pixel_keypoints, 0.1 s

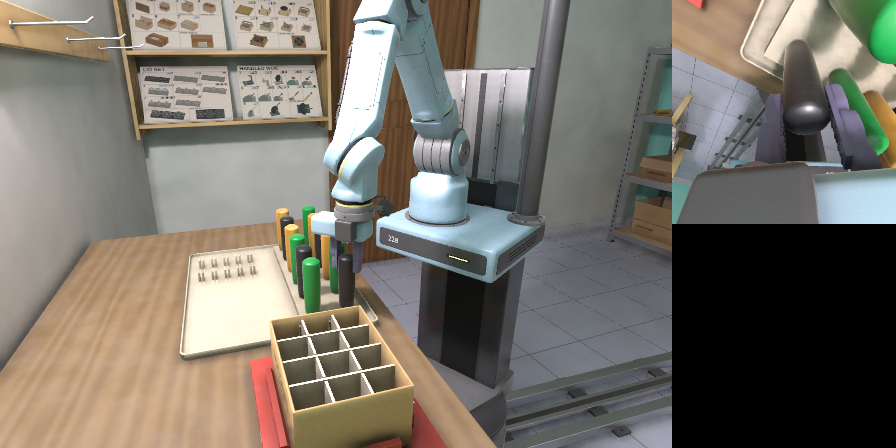R 33 73 748, 2 94 33, -88 -15 46, 30. Camera 427, -2 -94 -33

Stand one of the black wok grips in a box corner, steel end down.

R517454495529555497506548494
